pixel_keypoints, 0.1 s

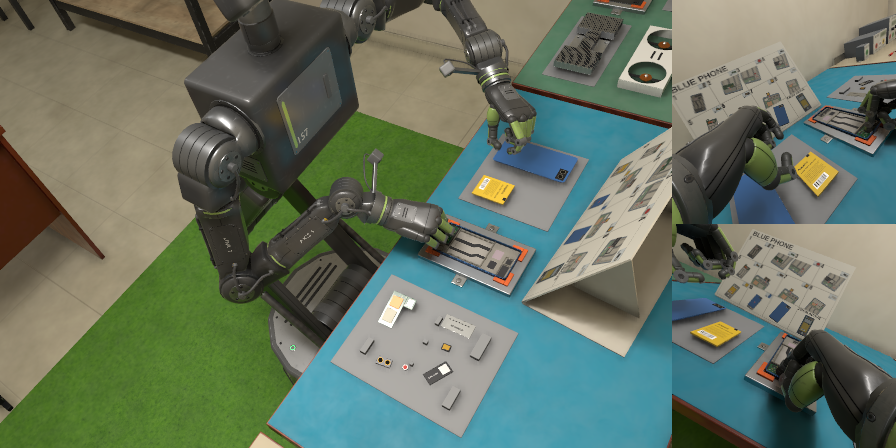R 222 13 1212, 63 38 67, 72 3 -70, 0, tips 21 44 81, 17 49 125, 6 44 74, -10 40 66, -22 38 60. L 344 -144 1211, 6 92 39, -41 -33 85, 12, tips 17 -28 107, 17 -66 108, 6 -44 74, -10 -41 66, -21 -39 60. Base. Camera 1010, -18 -61 -77

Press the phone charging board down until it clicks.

R575480511602514510610514511t501500500i500499500m500499501r500500500l500500500 L670306500t500500500i500500500m500500500r500500500l500500500 B500500500
